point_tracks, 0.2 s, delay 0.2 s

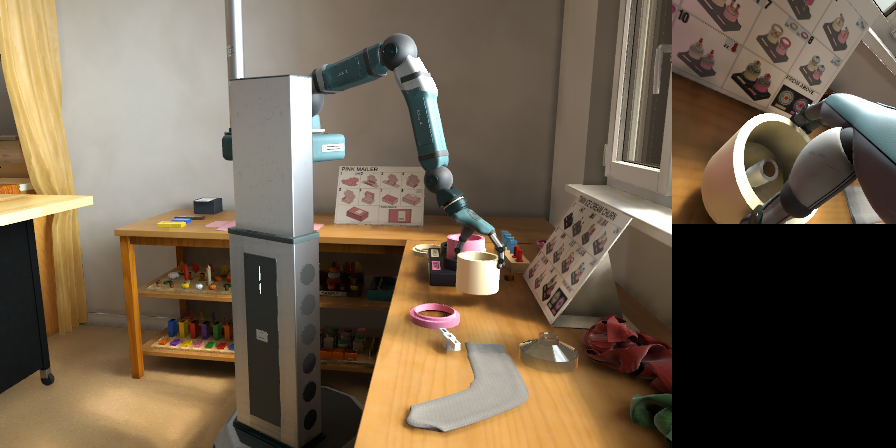R 376 94 1385, 1 98 19, 81 10 -57, 96, tips 16 -12 122, 21 108 122, 3 106 125. Base. Camera 1224, -1 -98 -19
0: (479.3, 213.9, 1.362)
1: (456.7, 255.7, 1.418)
2: (499.3, 261.8, 1.351)
3: (0.016, -0.012, 0.122)
4: (0.021, 0.108, 0.122)
5: (0.003, 0.106, 0.125)
base: (0.000, 0.000, 0.000)

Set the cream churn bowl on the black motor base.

0: (478.7, 177.3, 1.387)
1: (457.3, 220.2, 1.437)
2: (497.4, 223.7, 1.381)
3: (0.015, 0.009, 0.125)
4: (0.020, 0.090, 0.126)
5: (0.005, 0.092, 0.126)
base: (0.000, 0.000, -0.001)
